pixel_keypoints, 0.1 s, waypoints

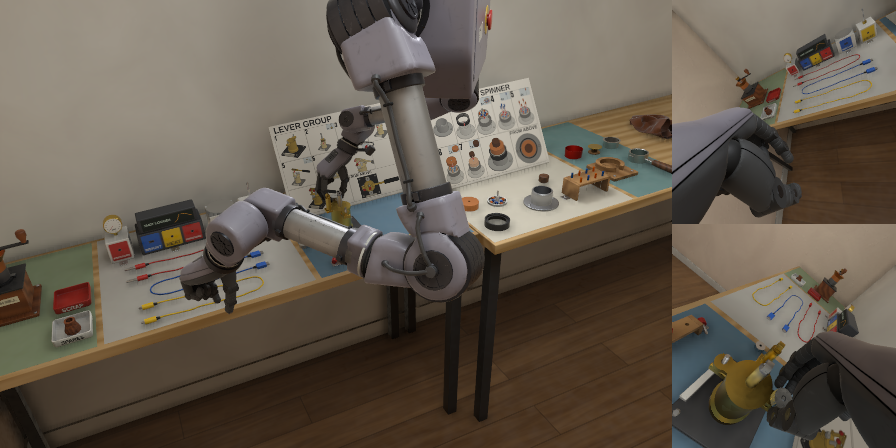R -4 -82 1670, 8 85 52, -90 28 -32, 23, tips 15 27 124, 22 64 125, 5 65 125, -12 41 59, -27 39 54. L -212 144 1041, 7 86 51, 78 27 -56, 14, tips 15 -26 124, 22 -66 126, 5 -44 74, -11 -40 66, -27 -38 59. Base. Camera 1669, -8 -86 -51

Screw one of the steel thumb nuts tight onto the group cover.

R494401500499454500495459499t502527491i499489497m500488495r500500503l500499502 L371534499391621498377611501t500500500i500500500m500500499r500500499l500500500 B500500500
